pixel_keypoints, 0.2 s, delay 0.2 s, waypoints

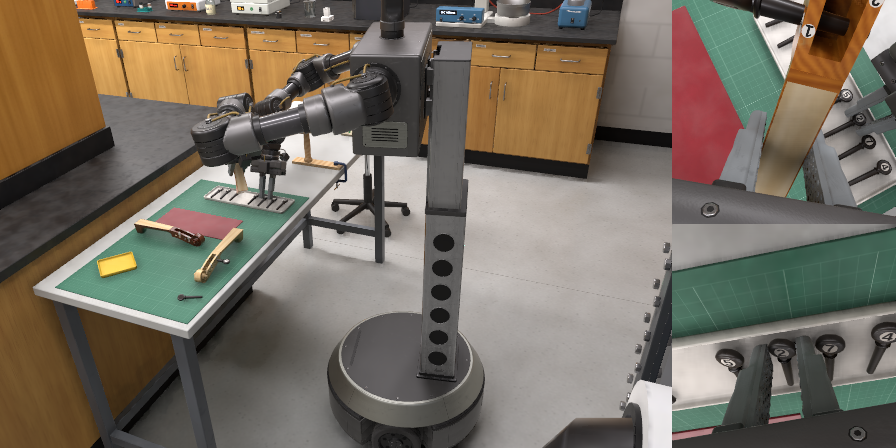R -235 -96 2029, -11 99 13, 94 14 -32, 19. L -310 -166 1883, -28 52 81, 88 -20 43, 27. Base. Camera 1759, -4 -86 -51

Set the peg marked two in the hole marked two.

R433397497425450495433451497 L406384500404418497397420503 B500500500
